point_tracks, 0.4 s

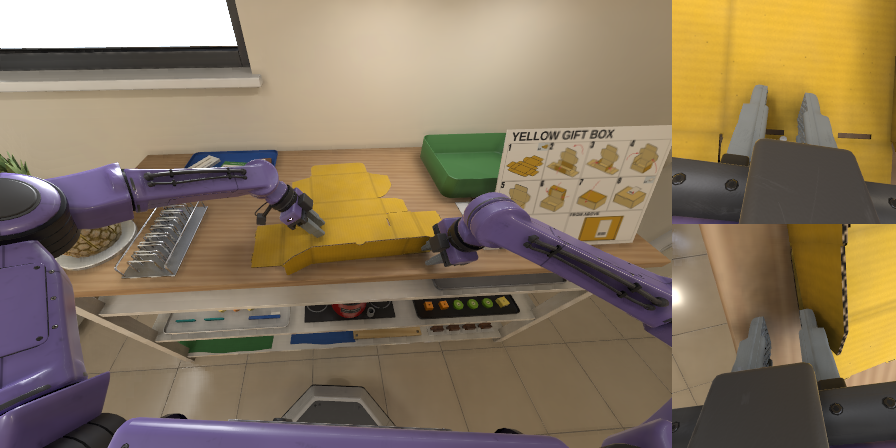R 240 77 568, -14 40 90, -12 -91 39, 27. L -49 11 637, 58 53 61, 2 75 -66, 28. Base. Head 2 48. Camera 500, 0 -67 -74
0: (460.0, 237.2, 0.460)
1: (432.3, 262.7, 0.559)
2: (427.0, 244.7, 0.578)
10: (287.6, 202.0, 0.564)
11: (317.5, 233.4, 0.621)
12: (318.0, 220.5, 0.654)
base: (0.000, 0.000, 0.000)
head: (0.034, 0.836)

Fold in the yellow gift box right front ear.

0: (436.2, 214.0, 0.488)
1: (416.8, 252.7, 0.567)
2: (409.0, 231.5, 0.603)
10: (288.9, 205.7, 0.572)
11: (317.7, 237.1, 0.629)
12: (318.3, 223.9, 0.662)
